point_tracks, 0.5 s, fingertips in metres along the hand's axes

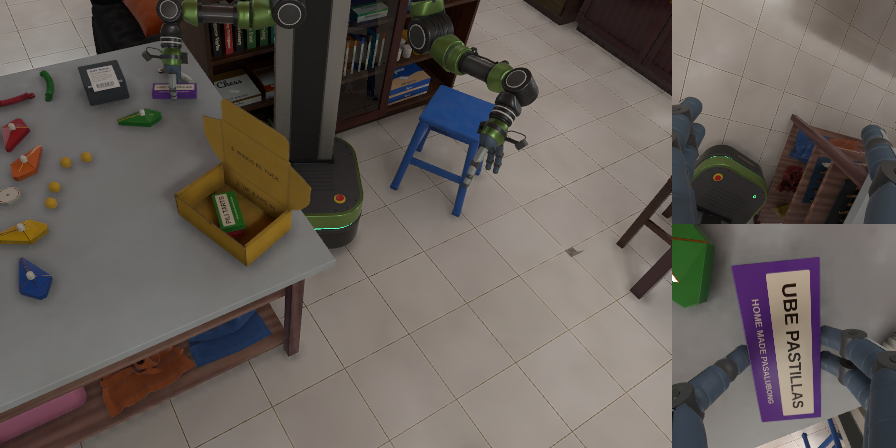R -510 -426 1694, -16 61 77, -14 -79 60, 51, tips 0 -34 145, 12 34 147, -12 34 146. L 377 -131 1403, -16 83 54, -64 33 -69, 126, tips 0 75 146, 12 -74 147, -12 -74 147. Base. Camera 1886, 9 -63 -77
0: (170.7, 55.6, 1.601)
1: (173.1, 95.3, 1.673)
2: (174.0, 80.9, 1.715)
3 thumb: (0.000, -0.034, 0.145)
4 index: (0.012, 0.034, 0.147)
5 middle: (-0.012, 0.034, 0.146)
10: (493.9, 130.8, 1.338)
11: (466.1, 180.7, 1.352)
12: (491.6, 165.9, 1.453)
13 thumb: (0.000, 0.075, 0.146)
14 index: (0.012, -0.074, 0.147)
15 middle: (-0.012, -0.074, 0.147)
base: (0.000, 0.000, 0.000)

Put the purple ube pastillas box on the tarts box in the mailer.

0: (165.3, 45.3, 1.533)
1: (169.8, 85.9, 1.608)
2: (167.4, 74.6, 1.640)
3 thumb: (0.000, -0.021, 0.142)
4 index: (0.012, 0.023, 0.145)
5 middle: (-0.012, 0.022, 0.144)
14 index: (0.012, -0.073, 0.147)
15 middle: (-0.012, -0.074, 0.146)
